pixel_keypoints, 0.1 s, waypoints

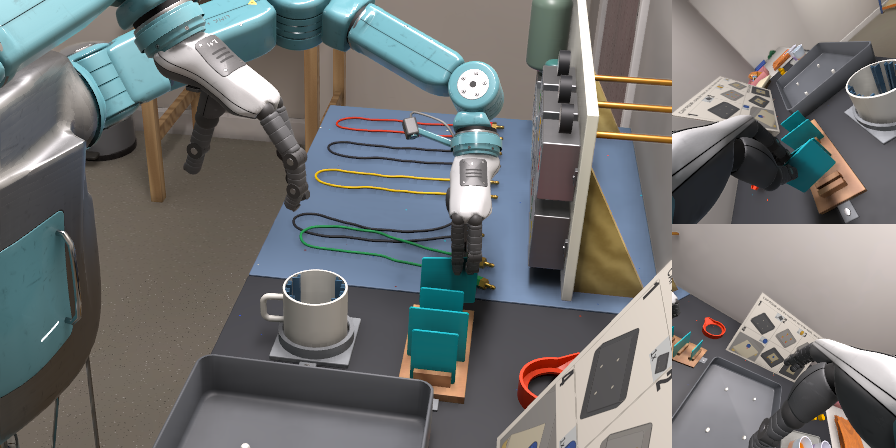R -86 -45 925, 0 87 50, 87 25 -42, 96, tips 15 -12 123, 21 106 124, 4 106 125. L 162 50 1274, 0 90 44, 4 -44 90, 0, tips 15 -39 124, 20 -52 126, 4 -51 126. Base. Camera 788, 0 -87 -50

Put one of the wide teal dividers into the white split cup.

R402247500 L617370476t502485494i500512495m501505497 B499500500
